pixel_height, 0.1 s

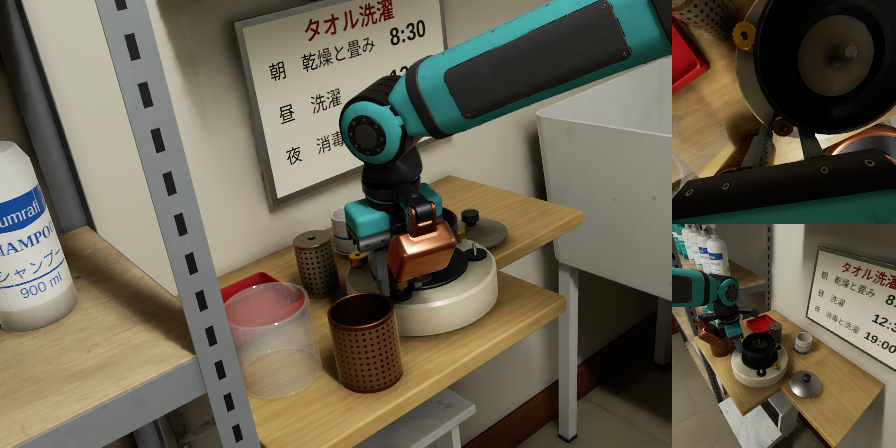R 12 443 804, -4 99 13, 95 0 31, 34. Camera 518, -6 40 91, 99 16 0

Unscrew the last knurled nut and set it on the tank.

R396280076500553500506
